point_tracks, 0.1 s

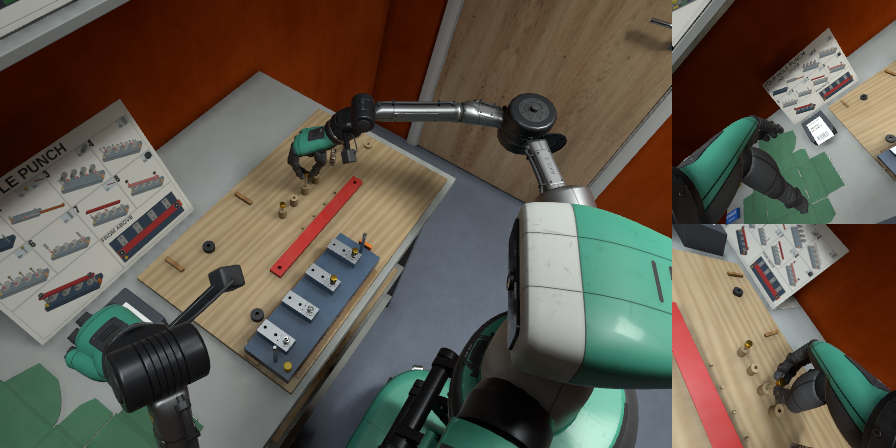R -69 -122 1138, -10 55 83, -99 -12 -4, 6, tips 15 35 124, 24 56 125, 7 57 125, -10 40 61, -21 40 55. L -238 160 584, -8 55 83, 83 50 -25, 96, tips 15 12 123, 21 -106 124, 4 -106 125, -13 -107 122, -28 -104 102. Base. Camera 1813, 8 -55 -83
0: (308.5, 136.0, 1.038)
1: (311.2, 172.1, 1.138)
2: (300.2, 170.7, 1.137)
3: (0.015, 0.035, 0.124)
4: (0.024, 0.056, 0.125)
5: (0.007, 0.057, 0.125)
6: (-0.010, 0.040, 0.061)
7: (-0.021, 0.040, 0.055)
10: (109.5, 315.6, 0.485)
11: (175.0, 382.4, 0.570)
12: (105.9, 327.9, 0.599)
13: (0.015, 0.012, 0.123)
14: (0.021, -0.106, 0.124)
15: (0.004, -0.106, 0.125)
16: (-0.013, -0.107, 0.122)
17: (-0.028, -0.104, 0.102)
base: (0.000, 0.000, 0.000)

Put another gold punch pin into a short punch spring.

0: (309.7, 133.4, 0.995)
1: (311.0, 171.0, 1.095)
2: (302.3, 169.9, 1.094)
3: (0.016, 0.042, 0.122)
4: (0.023, 0.052, 0.124)
5: (0.006, 0.054, 0.124)
6: (-0.010, 0.040, 0.059)
7: (-0.021, 0.040, 0.053)
10: (109.6, 315.8, 0.485)
11: (175.0, 382.5, 0.570)
12: (105.9, 328.0, 0.599)
